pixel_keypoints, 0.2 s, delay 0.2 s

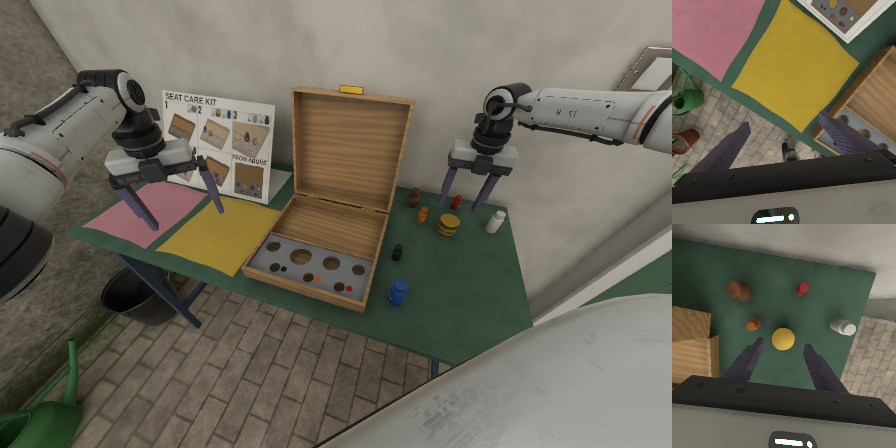R 328 -54 651, 0 70 72, 95 23 -22, 74. L -340 -20 556, 0 69 72, 91 -29 28, 128. Base. Head -24 46. Camera 536, 0 -69 -72

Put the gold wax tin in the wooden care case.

R632432548598479541633489543 L325419500385472500316499500 B500500500
